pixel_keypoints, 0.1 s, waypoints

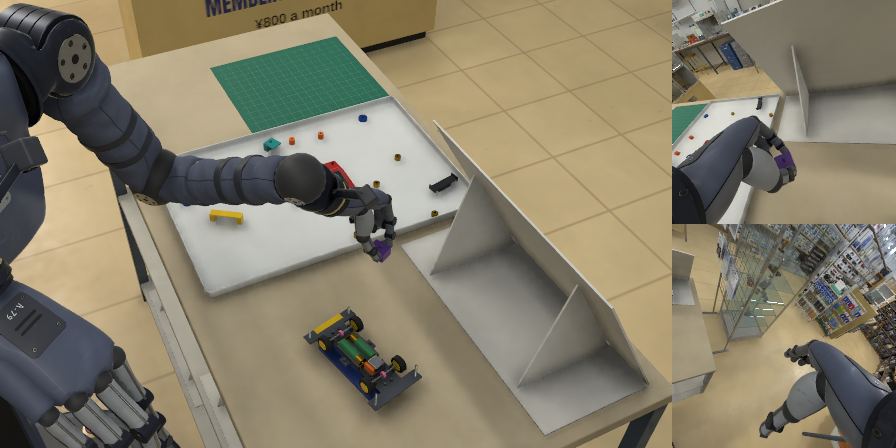R -190 149 623, 0 72 70, 90 30 -30, 96, tips 15 -12 123, 21 106 124, 4 106 125, -13 107 122, -28 104 102. L 74 37 1271, 26 81 53, -59 57 -57, 10, tips 15 -29 124, 15 -63 125, 7 -45 63, -10 -43 56, -22 -42 51. Base. Camera 1010, 0 -71 -70

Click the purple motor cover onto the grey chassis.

R222636500t500500500 L529493455542595457550585452t501489497i502512496m500500500r500500500l500500500 B500500500
